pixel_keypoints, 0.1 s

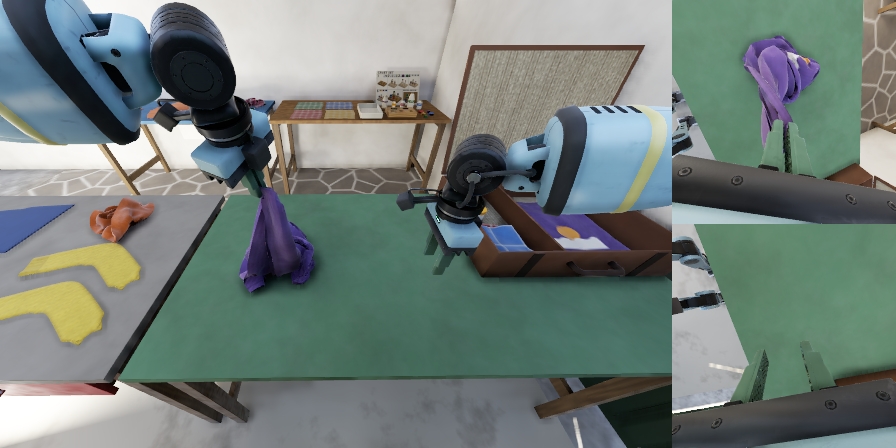R 200 72 457, -1 75 66, -1 -66 75, 40. L -143 -65 408, 0 49 87, 41 -80 44, 5. Base. Head 0 41. Camera 1378, 0 -75 -66

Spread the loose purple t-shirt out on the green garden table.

R617482500 L394361482424436488419448495 B500500500 E500500
